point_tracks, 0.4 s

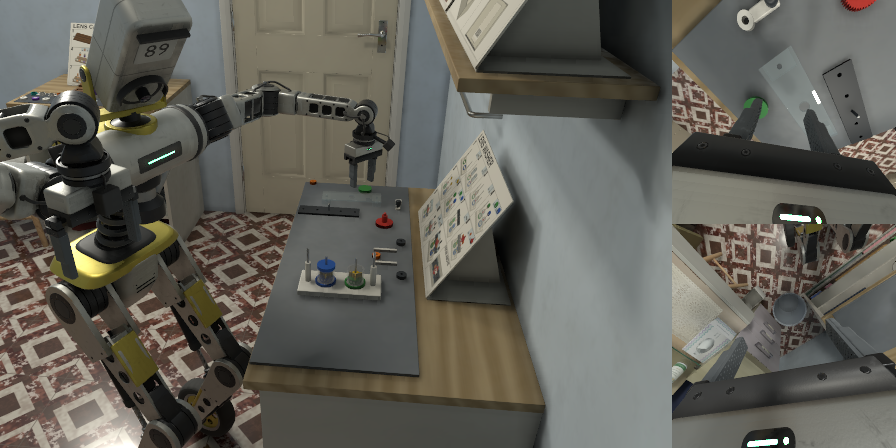R -352 40 841, -2 87 50, 49 -43 76, 110. L 78 -131 1655, -2 87 49, -76 30 -58, 59. Base. Camera 1539, 2 -87 -50
0: (86.6, 177.6, 0.781)
1: (66.0, 270.6, 0.791)
2: (135.4, 230.8, 0.890)
10: (363.1, 141.2, 1.596)
11: (351.2, 182.6, 1.632)
12: (370.7, 175.8, 1.678)
base: (0.000, 0.000, 0.000)

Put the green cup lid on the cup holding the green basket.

0: (86.7, 177.5, 0.781)
1: (66.0, 270.6, 0.791)
2: (135.4, 230.8, 0.890)
10: (366.2, 140.5, 1.647)
11: (354.6, 180.6, 1.684)
12: (373.8, 174.1, 1.728)
base: (0.000, 0.000, -0.001)
